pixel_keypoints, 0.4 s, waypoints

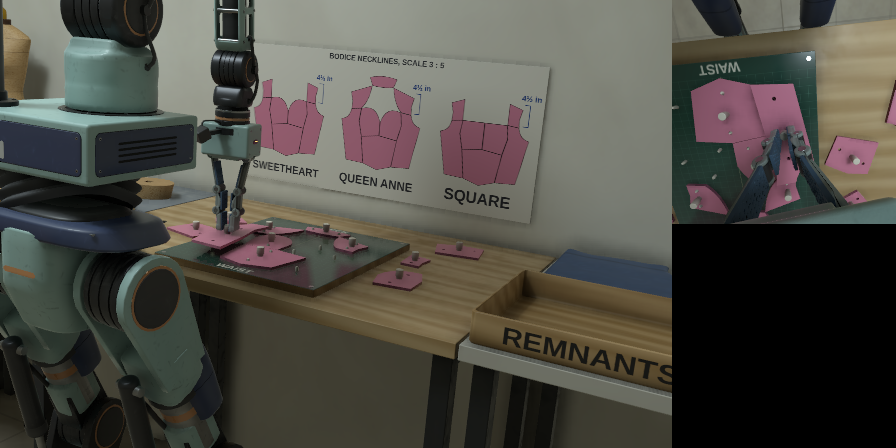R -202 -8 1518, -7 97 23, -94 -14 30, 12. Base. Camera 417, 7 -97 -23

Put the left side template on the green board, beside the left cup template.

R394407502396502503386500500 B500500500
